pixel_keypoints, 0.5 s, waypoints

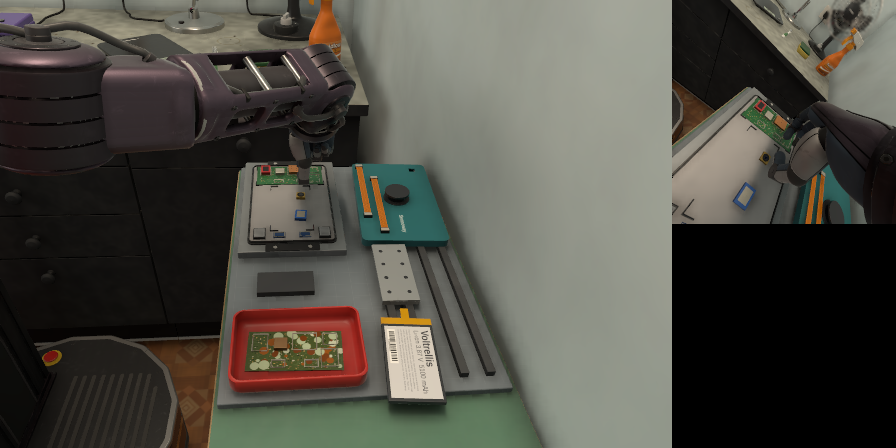R -49 -71 708, -5 79 61, -9 -61 79, 11, tips 14 22 90, 14 55 91, 6 37 61, -8 34 55, -18 33 49. Base. Camera 1317, 5 -79 -61

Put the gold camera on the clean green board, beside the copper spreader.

R466312491466438495466423490t500500501i500500500m499500501r500500501l500500501 B500500500
